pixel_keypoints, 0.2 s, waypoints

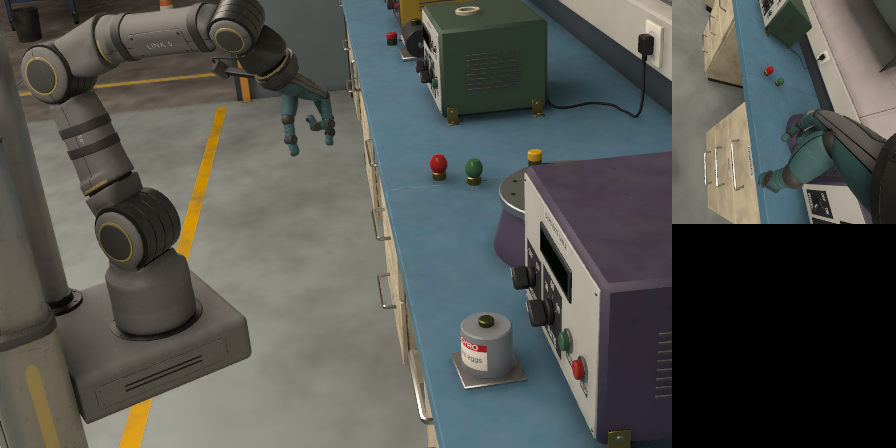R -34 -119 1311, 13 95 28, 77 -28 58, 35, tips 13 6 105, 13 70 105, 5 36 63. Camera 657, -10 -90 -42

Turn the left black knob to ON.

R492296499504419479518415475t500515500i500488500m500500500
